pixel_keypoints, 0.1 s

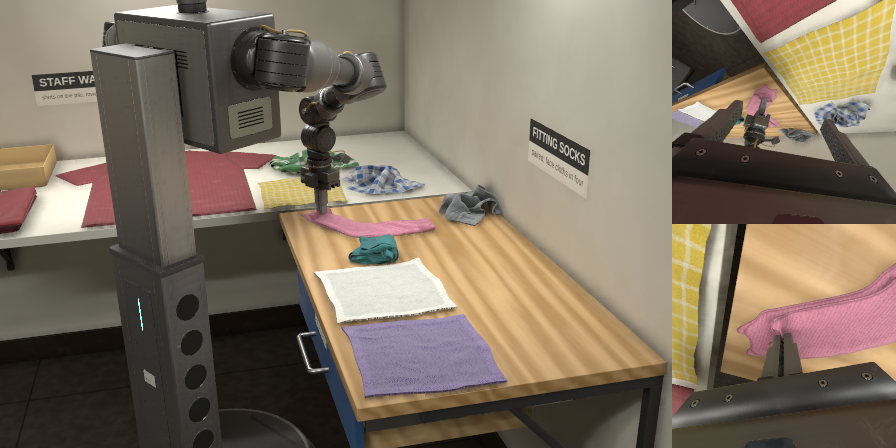R -40 -42 2226, 4 93 37, 72 23 -66, 3. L -238 -261 2319, 53 85 4, 47 -34 81, 109. Base. Camera 1608, -3 -93 -37

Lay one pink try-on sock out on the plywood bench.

R483418501483477500487479502 L397315500
